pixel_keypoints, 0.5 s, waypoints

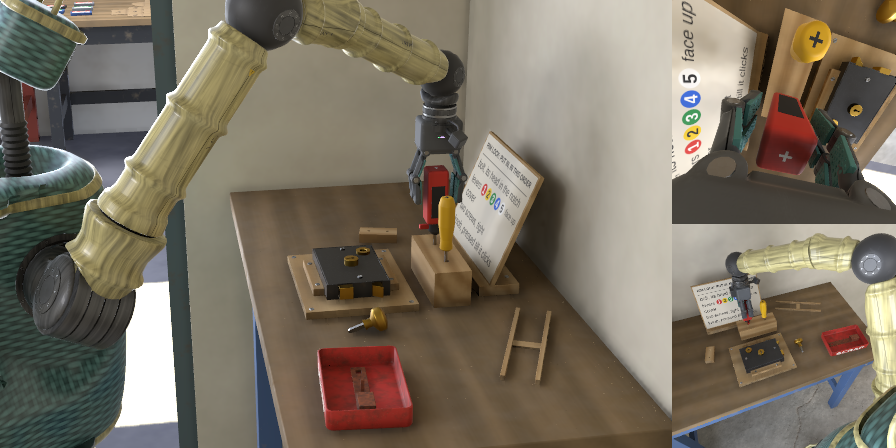R 192 -61 2032, -1 93 36, -99 5 -14, 66. Base. Camera 852, 0 -93 -36

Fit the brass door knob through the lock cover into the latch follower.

R599358508618446509575448508 B500500500
